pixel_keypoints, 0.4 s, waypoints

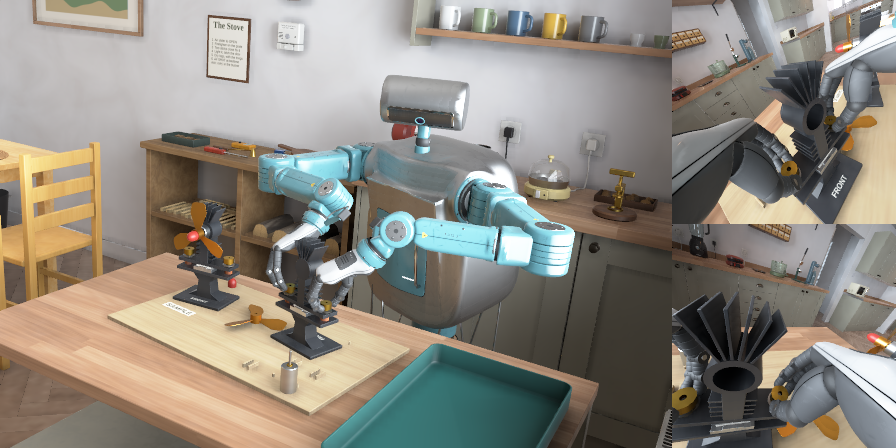R -97 131 1550, 3 99 -13, -97 -1 -25, 16, tips 13 32 123, 22 63 125, 4 62 125. L -19 161 1472, -20 80 57, 92 -4 38, 17, tips 17 -31 124, 21 -63 126, 4 -62 124. Base. Camera 707, 7 -95 -29

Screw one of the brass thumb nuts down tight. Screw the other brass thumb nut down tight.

R457509501458591498449590503t502511497i500491497m501496499 L497549497495616496484616503t499492498i500506499m500503499 B500500500
